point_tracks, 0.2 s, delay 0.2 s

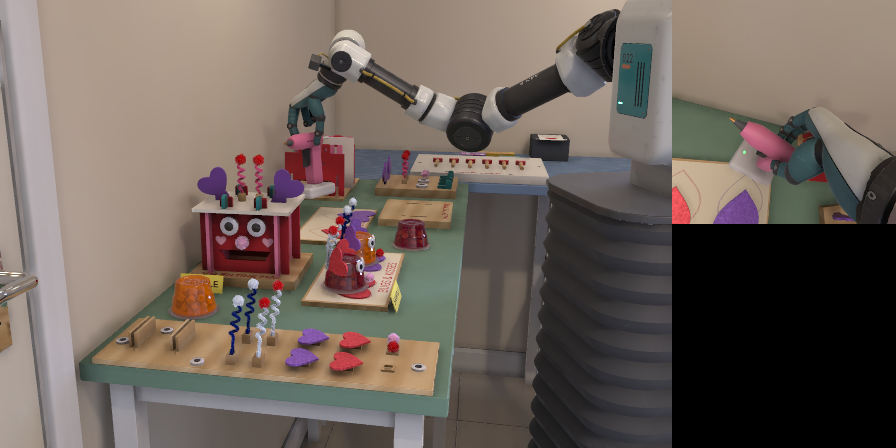R -64 -192 1643, 4 98 21, -85 -8 52, 28, tips 15 24 124, 24 67 125, 6 66 125, -10 42 56, -22 41 51. Base. Camera 434, 0 -96 -27
0: (304.1, 84.8, 1.618)
1: (315.5, 138.6, 1.630)
2: (298.1, 138.3, 1.655)
3: (0.015, 0.024, 0.124)
4: (0.024, 0.067, 0.125)
5: (0.006, 0.066, 0.125)
6: (-0.010, 0.042, 0.056)
7: (-0.022, 0.041, 0.051)
base: (0.000, 0.000, 0.000)

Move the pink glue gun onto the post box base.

0: (305.4, 84.3, 1.615)
1: (314.5, 138.1, 1.630)
2: (302.7, 138.0, 1.649)
3: (0.017, 0.049, 0.116)
4: (0.022, 0.054, 0.121)
5: (0.006, 0.053, 0.120)
6: (-0.011, 0.043, 0.056)
7: (-0.021, 0.041, 0.052)
